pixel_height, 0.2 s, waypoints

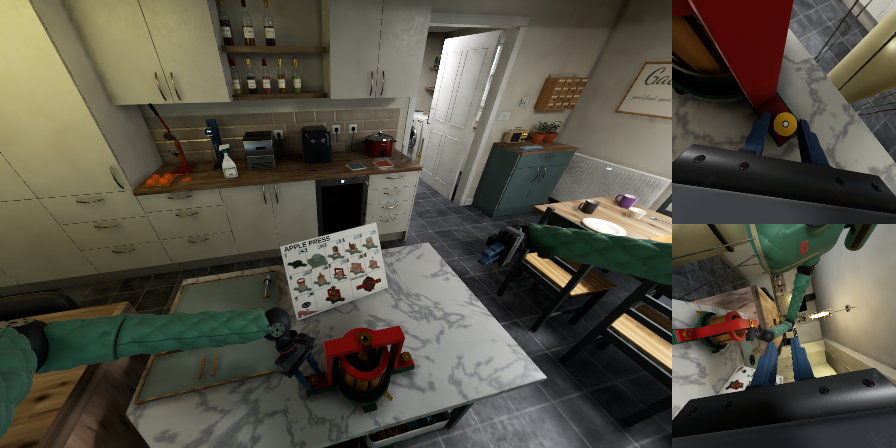R 422 446 487, -87 0 -50, 0 -100 0, 20. L -73 770 312, 47 82 -33, -57 0 -82, 38. Base. Camera 824, 0 56 83, 100 0 0

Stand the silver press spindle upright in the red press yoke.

R484256378 L311377055500501500500 B500500500
